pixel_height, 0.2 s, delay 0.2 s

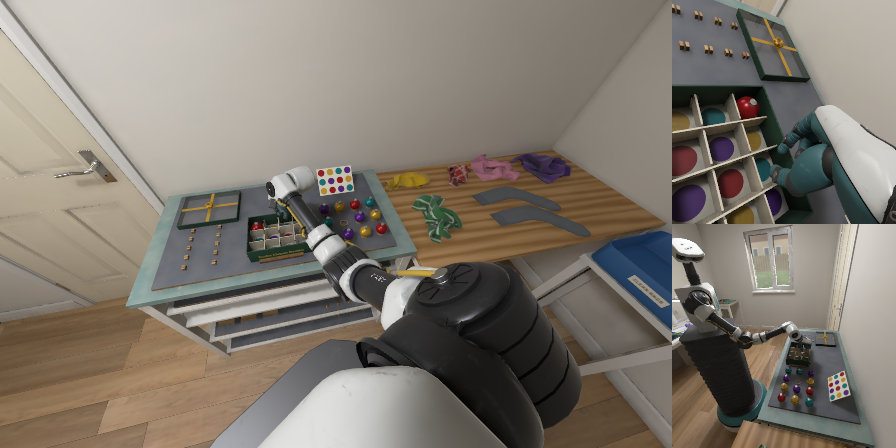R -199 615 582, 0 100 0, -82 0 57, 6, tips 15 31 124, 16 63 126, 6 43 71, -10 40 64, -21 39 57. Base. Head -42 49. Camera 717, 0 75 66, 100 0 0

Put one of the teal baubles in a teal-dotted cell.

R309212101500504500501t500501500i500499500m500501503r500500502l500500502 B500500500
